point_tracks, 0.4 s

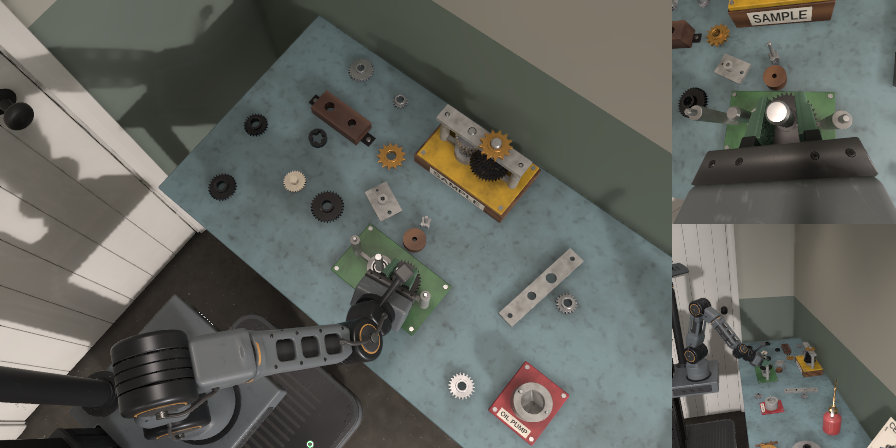R 118 92 1177, 48 -52 71, 86 46 -24, 28. Base. Camera 1251, -10 -29 -95
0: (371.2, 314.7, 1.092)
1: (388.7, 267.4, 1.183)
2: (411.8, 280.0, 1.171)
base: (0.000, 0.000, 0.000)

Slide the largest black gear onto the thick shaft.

0: (371.9, 317.2, 1.120)
1: (395.2, 274.3, 1.208)
2: (404.8, 279.5, 1.203)
